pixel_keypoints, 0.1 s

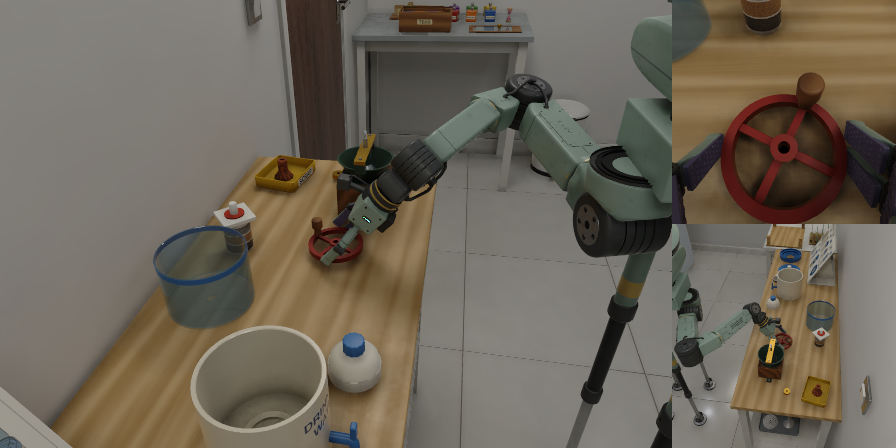R -3 38 1046, -58 57 58, 27 -54 80, 109. Base. Camera 623, -5 -84 -55

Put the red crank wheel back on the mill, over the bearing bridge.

R534468495488547499505497492 B500500500
